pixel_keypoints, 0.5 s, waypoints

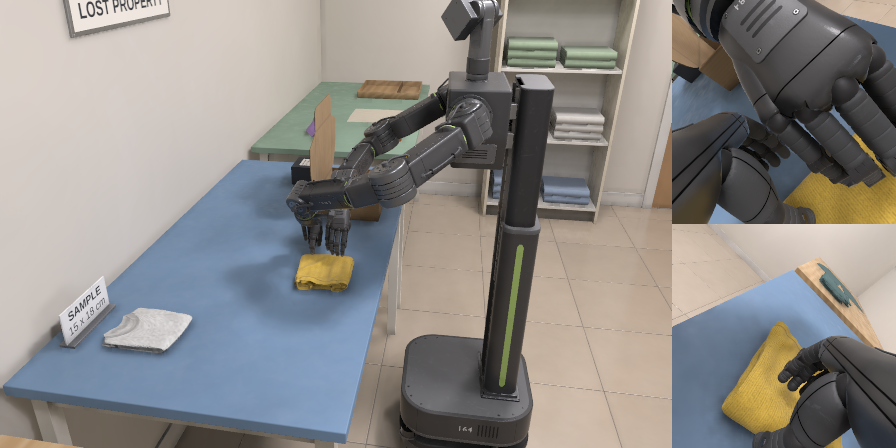R 19 71 1664, -1 95 31, -18 30 -94, 49, tips 12 8 104, 17 70 105, 3 70 105, -11 71 102, -23 73 91. L -60 65 1676, -1 94 33, -19 32 -93, 49, tips 12 -9 105, 17 -70 106, 3 -71 105, -10 -71 102, -23 -73 92. Base. Camera 821, -1 -91 -42

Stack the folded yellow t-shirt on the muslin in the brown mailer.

R506490506508541509504555504t500500500i500500500m500501500r500500500l500501500 L479487507477551507481539507t500500500i500500500m500500500r500500500l500499500 B500500500
